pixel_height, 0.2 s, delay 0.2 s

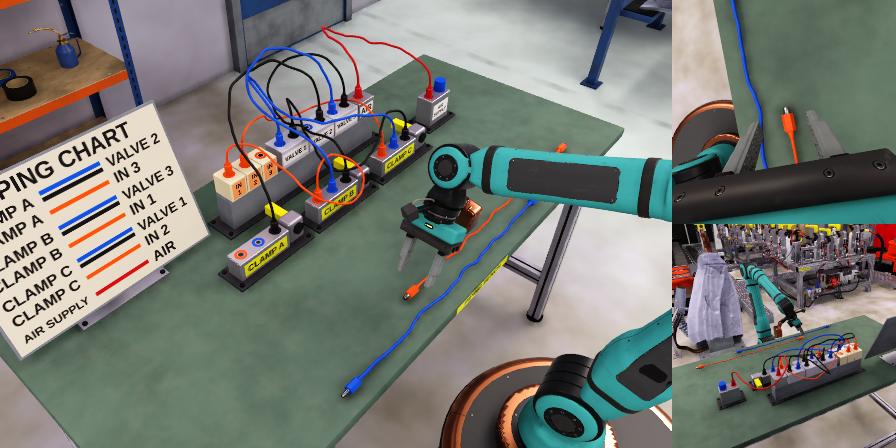R 155 845 787, -29 90 -33, -75 1 66, 55. Base. Camera 908, 0 67 74, 100 0 0

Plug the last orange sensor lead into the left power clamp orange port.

R414275053500500500469 B500500500
